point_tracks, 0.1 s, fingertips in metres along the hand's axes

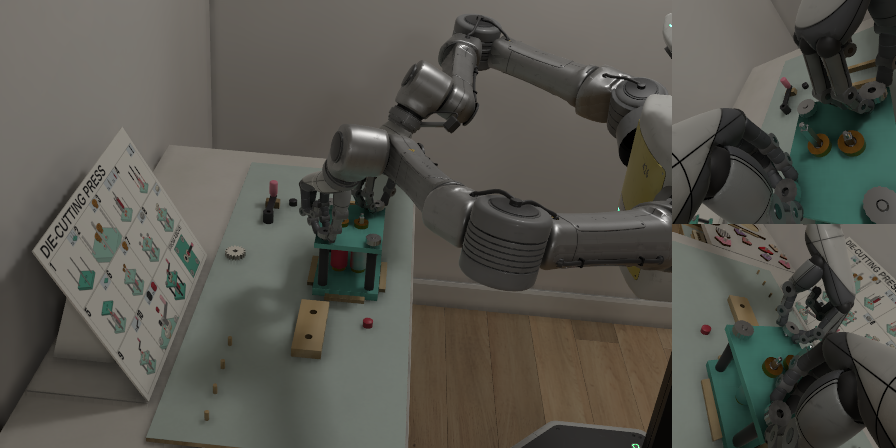R 79 -42 1670, -4 86 51, -80 28 -53, 20, tips 16 34 134, 26 70 135, 7 69 135, -11 43 68. L -16 10 1573, -4 87 49, 51 44 -73, 20, tips 16 -33 134, 26 -68 135, 7 -70 135, -11 -43 67. Base. Camera 958, 5 -86 -51
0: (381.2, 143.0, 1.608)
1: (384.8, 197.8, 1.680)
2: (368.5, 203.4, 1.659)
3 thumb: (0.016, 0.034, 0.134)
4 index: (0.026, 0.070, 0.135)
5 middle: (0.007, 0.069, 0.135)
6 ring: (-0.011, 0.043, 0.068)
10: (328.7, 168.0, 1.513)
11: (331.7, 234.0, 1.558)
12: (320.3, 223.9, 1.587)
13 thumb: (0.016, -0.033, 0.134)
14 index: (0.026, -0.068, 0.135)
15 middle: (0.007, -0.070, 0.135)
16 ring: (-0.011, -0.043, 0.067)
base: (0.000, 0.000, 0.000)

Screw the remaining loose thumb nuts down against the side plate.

0: (381.8, 143.1, 1.606)
1: (383.2, 200.3, 1.670)
2: (370.4, 201.2, 1.665)
3 thumb: (0.017, 0.047, 0.130)
4 index: (0.024, 0.062, 0.134)
5 middle: (0.007, 0.062, 0.132)
6 ring: (-0.011, 0.043, 0.065)
10: (327.3, 167.9, 1.511)
11: (325.0, 232.1, 1.561)
12: (323.4, 224.9, 1.582)
13 thumb: (0.017, -0.047, 0.130)
14 index: (0.025, -0.062, 0.133)
15 middle: (0.007, -0.063, 0.132)
16 ring: (-0.011, -0.043, 0.064)
base: (0.000, 0.000, 0.001)
